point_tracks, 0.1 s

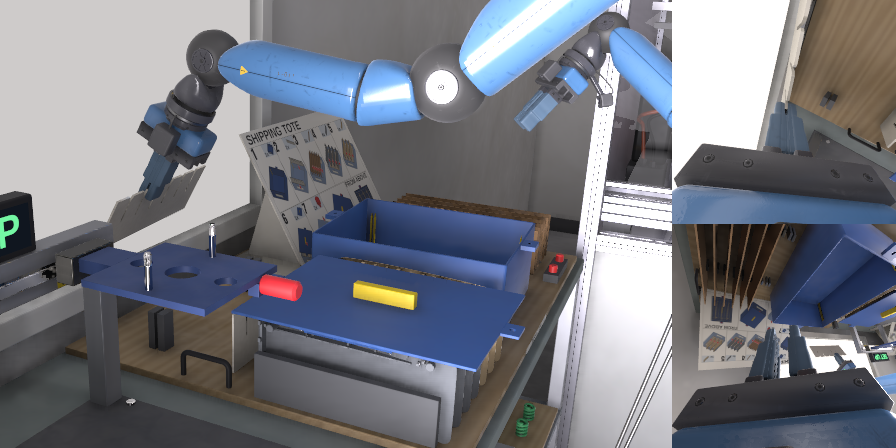R 361 -196 1482, -67 73 11, 17 30 -94, 16. L -271 -52 1145, -48 77 41, 81 57 -14, 2. Base. Camera 549, 3 -95 -30
0: (569.0, 72.8, 1.469)
1: (520.8, 118.5, 1.499)
2: (528.4, 121.7, 1.465)
10: (183.2, 120.2, 1.095)
11: (156.5, 191.9, 1.144)
12: (145.0, 183.6, 1.146)
base: (0.000, 0.000, 0.000)

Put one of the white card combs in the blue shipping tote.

0: (569.2, 72.5, 1.469)
1: (521.0, 118.2, 1.499)
2: (528.6, 121.5, 1.465)
10: (194.5, 117.5, 1.106)
11: (169.1, 189.5, 1.154)
12: (158.2, 182.1, 1.157)
